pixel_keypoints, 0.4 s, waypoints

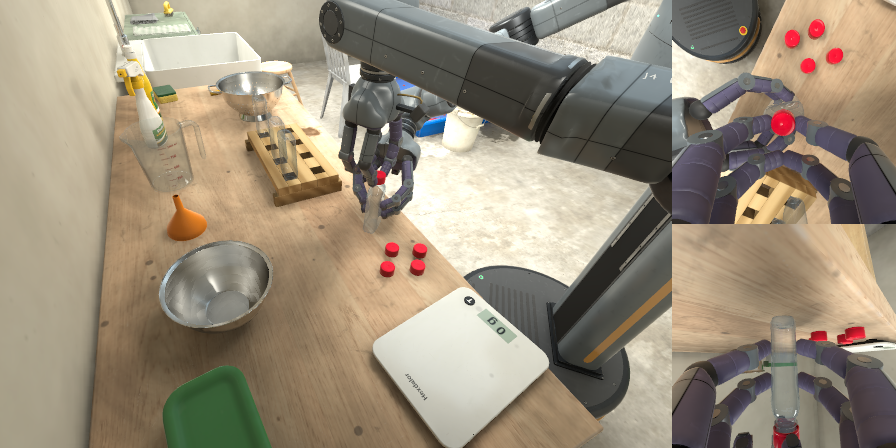R 83 -41 699, -36 89 -30, 92 28 -28, 25, tips 22 -22 175, 22 22 175, -22 22 175, -22 -22 175. L 65 -105 653, -2 75 67, -61 52 -60, 21, tips 22 19 176, 22 -22 176, -22 -7 171, -22 7 171. Camera 490, 2 -75 -67

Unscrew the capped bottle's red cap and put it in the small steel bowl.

R555400500531468497544473503t500516493i500478492m500478492r500523490 L535336477532431484528419475t500477490i499534484m500517492r500483492
